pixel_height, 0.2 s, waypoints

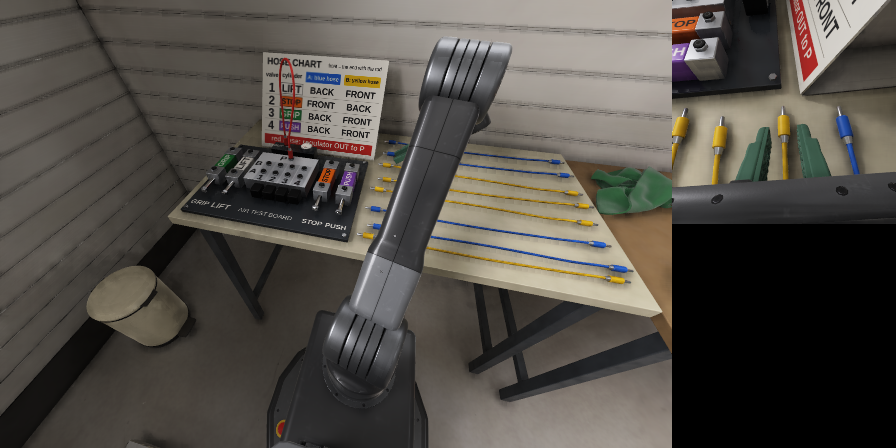R 203 461 708, -75 64 18, 24 0 97, 25. Base. Head 13 48. Camera 506, 0 74 67, 100 0 0

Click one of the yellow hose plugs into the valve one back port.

R389160023500500500500 B500500500 E499500
